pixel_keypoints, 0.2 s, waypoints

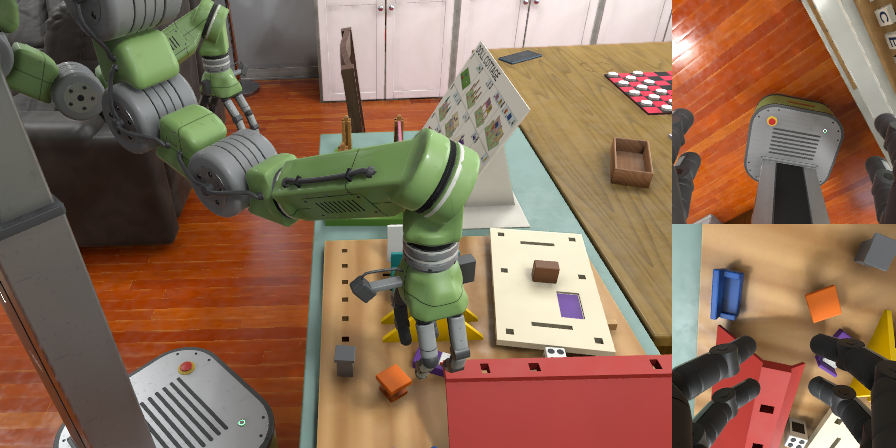R 114 156 690, 7 81 58, -24 -55 80, 38, tips 18 -27 147, 18 27 147, -18 27 147, -18 -27 147. L -257 -224 1309, 4 82 57, 82 30 -49, 126, tips 18 74 147, 18 -74 147, -18 -74 147, -18 74 147. Base. Camera 679, -4 -82 -57

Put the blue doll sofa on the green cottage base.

R583635458586775455575713465t500500500i500500500m500500500r500500500 L383286500 B500500500
